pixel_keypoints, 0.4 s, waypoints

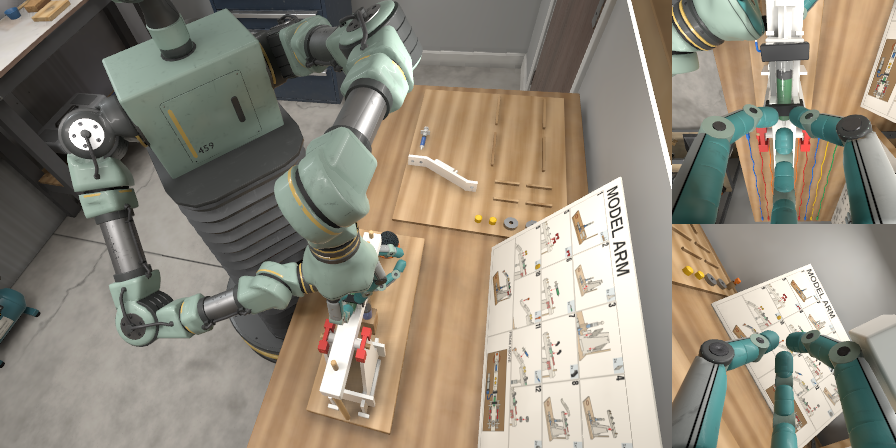R 112 61 739, 97 -24 -7, 3 40 -91, 10, tips 0 -14 147, 9 5 146, -12 7 146. L 19 109 583, 14 58 80, 96 -28 4, 13, tips 0 14 146, 12 -8 146, -13 -7 146. Base. Camera 799, -13 -58 -81

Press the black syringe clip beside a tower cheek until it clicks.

R497570502558543506561557499t500500499i505503502m500499500 L502545489525603492499614491t500502502i502501502m500500500 B500500500
